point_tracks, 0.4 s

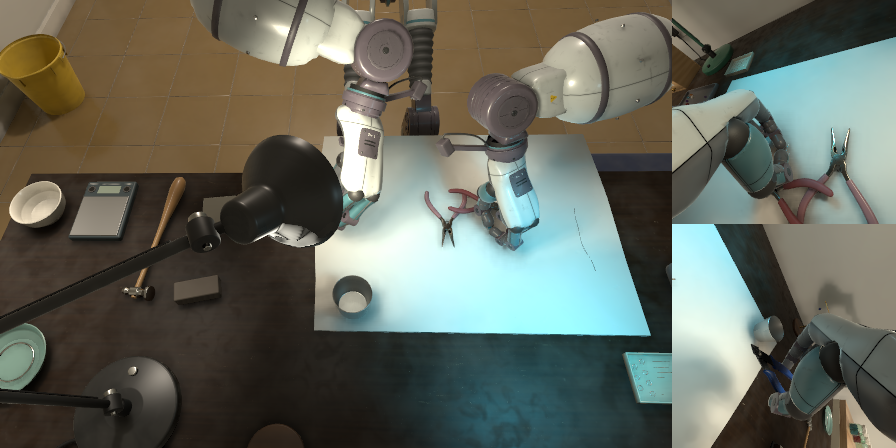R -7 -31 732, -47 49 73, 14 86 -49, 27, tips 22 24 153, 22 88 155, 9 55 82. L 294 8 829, -1 41 91, -53 -78 34, 0, tips 24 -47 133, 27 -70 135, 9 -55 81. Camera 741, -5 -50 -87
0: (368.1, 161.7, 0.644)
1: (328.7, 192.9, 0.744)
2: (332.5, 216.5, 0.721)
3: (0.022, 0.024, 0.153)
4: (0.022, 0.088, 0.155)
5: (0.009, 0.055, 0.082)
10: (514.3, 197.9, 0.720)
11: (486.5, 223.0, 0.833)
12: (493.3, 231.2, 0.826)
13: (0.024, -0.047, 0.133)
14: (0.027, -0.070, 0.135)
15: (0.009, -0.055, 0.081)

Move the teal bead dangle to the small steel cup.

0: (368.7, 162.4, 0.644)
1: (329.9, 197.1, 0.740)
2: (332.5, 213.2, 0.725)
3: (0.023, 0.028, 0.153)
4: (0.022, 0.083, 0.154)
10: (514.1, 197.8, 0.720)
11: (486.4, 222.7, 0.833)
12: (493.2, 230.9, 0.826)
13: (0.025, -0.050, 0.132)
14: (0.027, -0.068, 0.134)
